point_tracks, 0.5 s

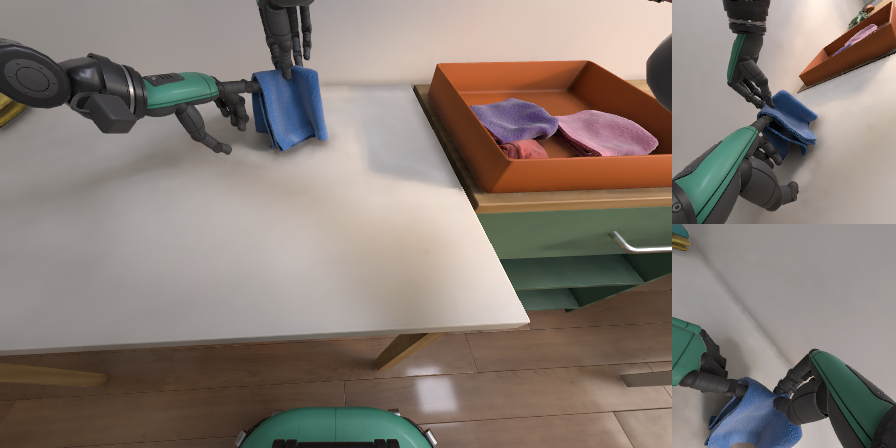R -88 -261 400, -5 49 87, -42 -80 43, 0, tips 14 36 125, 21 50 126, 5 52 126, -13 47 122, -28 49 109. L -175 -150 412, 23 34 91, -60 79 -15, 69, tips 15 -23 124, 27 -144 97, 4 -70 125, -13 -71 122, -28 -72 109. Base. Head 0 32. Camera 1087, 0 -59 -80
0: (269.3, -36.6, 0.295)
1: (284.5, 69.6, 0.395)
2: (280.6, 63.3, 0.404)
3: (0.014, 0.036, 0.125)
4: (0.021, 0.050, 0.126)
5: (0.005, 0.052, 0.126)
6: (-0.013, 0.047, 0.122)
7: (-0.028, 0.049, 0.109)
10: (174.4, 71.8, 0.303)
11: (216.1, 155.2, 0.405)
12: (250.1, 117.1, 0.418)
13: (0.015, -0.023, 0.124)
14: (0.027, -0.144, 0.097)
15: (0.004, -0.070, 0.125)
16: (-0.013, -0.071, 0.122)
17: (-0.028, -0.072, 0.109)
base: (0.000, 0.000, 0.000)
head: (-0.001, 0.559)

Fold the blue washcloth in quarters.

0: (270.8, -28.7, 0.301)
1: (285.4, 74.2, 0.401)
2: (281.5, 67.9, 0.409)
3: (0.020, 0.073, 0.106)
4: (0.019, 0.028, 0.115)
5: (0.005, 0.040, 0.120)
6: (-0.013, 0.047, 0.121)
7: (-0.028, 0.050, 0.109)
10: (177.2, 78.1, 0.308)
11: (217.8, 158.6, 0.411)
12: (251.0, 121.0, 0.424)
13: (0.015, -0.023, 0.125)
14: (0.027, -0.144, 0.096)
17: (-0.028, -0.073, 0.109)
